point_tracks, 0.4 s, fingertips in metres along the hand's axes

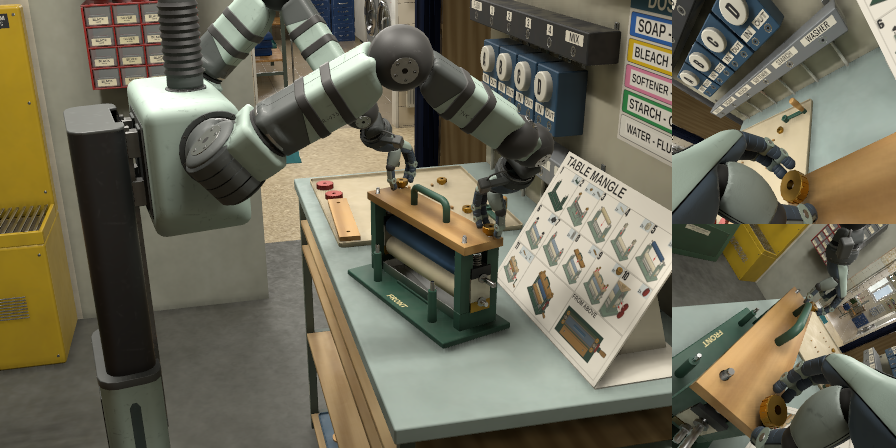R 273 5 1410, 6 92 39, -35 -35 87, 36, tips 13 15 104, 20 64 105, 5 64 105, -8 33 55. L 135 -90 1660, 10 91 39, -63 36 -68, 36, tips 13 -15 105, 20 -64 105, 5 -64 105, -8 -34 55. Base. Camera 1605, -3 -93 -38
0: (490.5, 161.5, 1.362)
1: (497.8, 231.5, 1.386)
2: (481.3, 220.3, 1.434)
3 thumb: (0.013, 0.015, 0.104)
4 index: (0.020, 0.064, 0.105)
5 middle: (0.005, 0.064, 0.105)
6 ring: (-0.008, 0.033, 0.055)
10: (396.0, 124.3, 1.613)
11: (392.1, 184.3, 1.641)
12: (407.7, 175.5, 1.679)
13 thumb: (0.013, -0.015, 0.105)
14 index: (0.020, -0.064, 0.105)
15 middle: (0.005, -0.064, 0.105)
16 ring: (-0.008, -0.034, 0.055)
base: (0.000, 0.000, 0.000)

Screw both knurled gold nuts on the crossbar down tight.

0: (491.2, 162.2, 1.362)
1: (500.7, 231.5, 1.388)
2: (478.9, 221.4, 1.432)
3 thumb: (0.014, 0.016, 0.104)
6 ring: (-0.008, 0.034, 0.055)
10: (396.8, 124.5, 1.612)
11: (394.8, 184.7, 1.638)
12: (405.7, 175.1, 1.682)
13 thumb: (0.012, -0.014, 0.105)
14 index: (0.020, -0.063, 0.105)
15 middle: (0.006, -0.064, 0.105)
